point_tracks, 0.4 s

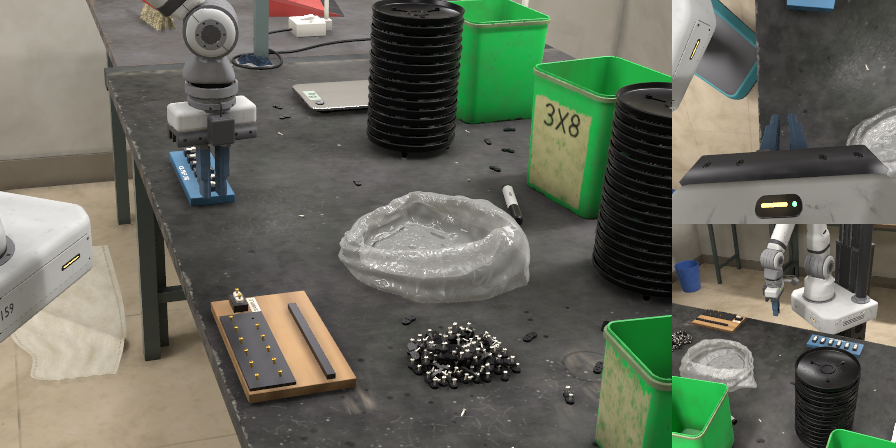R -169 -51 1370, -4 91 42, 90 -16 42, 12. Camera 1385, 3 -91 -42
0: (210.9, 103.1, 1.320)
1: (201.2, 187.9, 1.364)
2: (223.1, 184.7, 1.377)

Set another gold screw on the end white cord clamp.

0: (220.6, 140.3, 1.213)
1: (210.9, 232.4, 1.254)
2: (231.6, 226.1, 1.273)
